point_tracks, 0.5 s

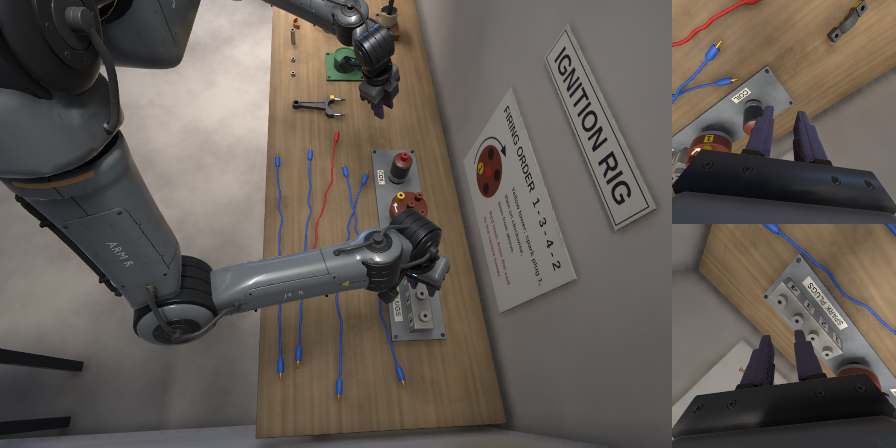R 182 126 753, 28 52 81, -82 -32 48, 28. L 124 -303 954, 22 32 92, 64 -76 11, 28. Base. Camera 925, 6 -43 -90
0: (417.7, 258.5, 0.656)
1: (434.3, 288.6, 0.742)
2: (412.5, 279.3, 0.765)
10: (377.4, 75.8, 0.844)
11: (388.1, 100.8, 0.957)
12: (376.7, 114.1, 0.952)
base: (0.000, 0.000, 0.000)

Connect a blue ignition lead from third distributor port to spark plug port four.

0: (419.0, 309.1, 0.657)
1: (428.7, 331.4, 0.750)
2: (404.9, 329.0, 0.760)
10: (362.4, 105.3, 0.863)
11: (369.7, 127.6, 0.980)
12: (354.6, 136.4, 0.975)
